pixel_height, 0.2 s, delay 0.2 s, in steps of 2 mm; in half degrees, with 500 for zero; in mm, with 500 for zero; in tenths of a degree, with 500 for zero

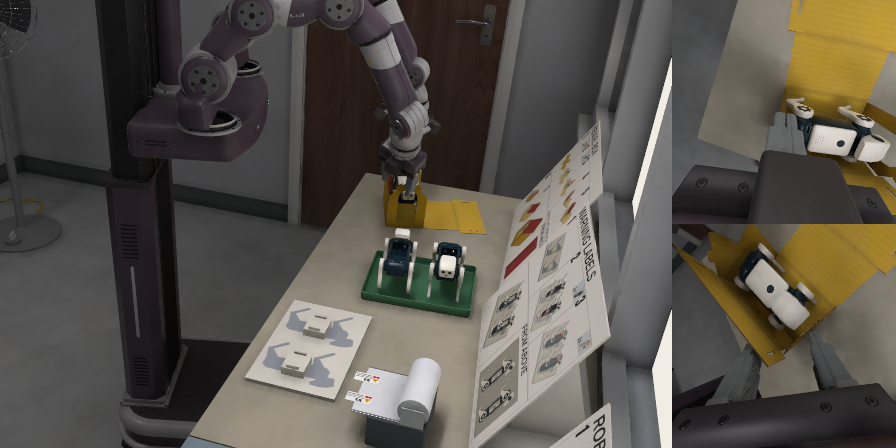R 181 712 1543, 3 87 50, 79 29 -54, 55. L 235 725 1704, 11 99 -1, -3 0 -100, 1. Base. Camera 1636, 2 47 88, 100 -5 0

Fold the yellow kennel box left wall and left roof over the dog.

R402180462503509503490 L414159455500500500499 B500500500
